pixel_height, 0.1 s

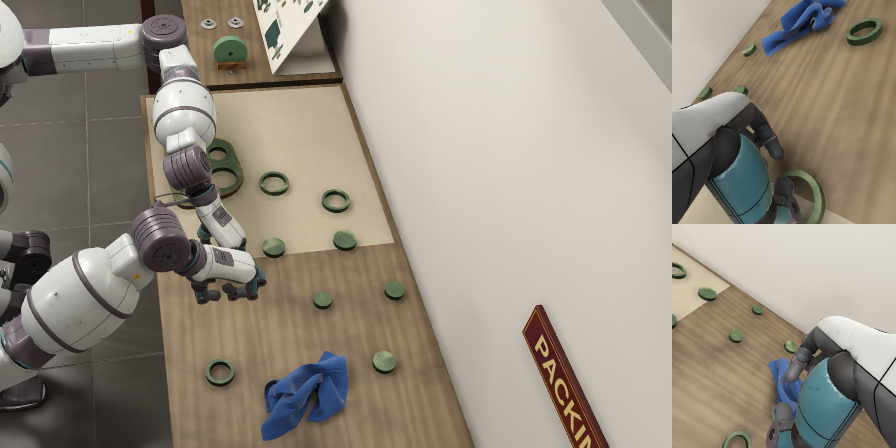R -77 1218 867, 0 100 0, 97 0 24, 16, tips 24 32 133, 26 84 135, 8 54 93. L -117 1437 1126, -4 100 3, -85 -5 52, 13, tips 24 -35 133, 26 -82 136, 9 -54 93. Base. Camera 1456, 8 75 66, 99 -10 0

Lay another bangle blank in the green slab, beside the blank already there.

R228298236500502500501t500500500i500500500m500500500 L221261017500500500499t500500500i500501500m500500500 B500500500
